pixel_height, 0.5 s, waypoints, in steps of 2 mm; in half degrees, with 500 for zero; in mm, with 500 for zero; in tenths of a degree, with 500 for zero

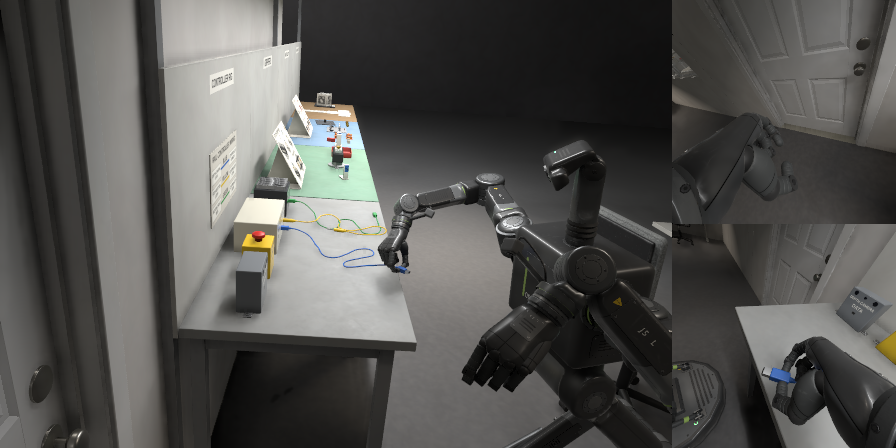R 248 675 1368, 23 93 -28, -70 -5 -71, 4, tips 18 33 107, 20 59 109, 7 45 63, -10 42 56, -22 42 51. L 249 468 608, -24 95 18, 72 5 69, 14, tips 17 -26 106, 17 -68 108, 6 -43 74, -10 -40 66, -22 -39 59. Base. Camera 1590, 3 36 93, 100 -7 0

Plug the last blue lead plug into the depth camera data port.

R377261481501572500496t501513493i501486491m500500500r500500500l501499501 L476376561 B500500500
